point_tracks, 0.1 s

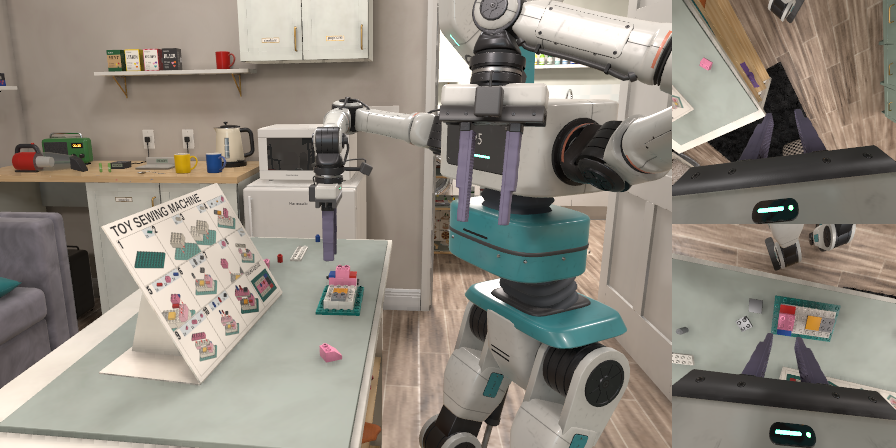R -14 66 1274, 1 97 23, -11 23 -97, 41. L 194 -13 717, -7 100 6, 90 9 -42, 41. Base. Camera 1303, -2 -97 -24
0: (328.4, 200.8, 1.246)
1: (330.7, 247.6, 1.304)
2: (327.6, 255.1, 1.244)
10: (490.9, 121.3, 0.709)
11: (506.5, 215.4, 0.704)
12: (459.2, 211.4, 0.730)
base: (0.000, 0.000, 0.000)

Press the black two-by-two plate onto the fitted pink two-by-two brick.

0: (328.3, 199.1, 1.245)
1: (330.7, 246.0, 1.303)
2: (327.5, 253.4, 1.243)
10: (490.9, 121.2, 0.709)
11: (506.5, 215.2, 0.704)
12: (459.2, 211.2, 0.730)
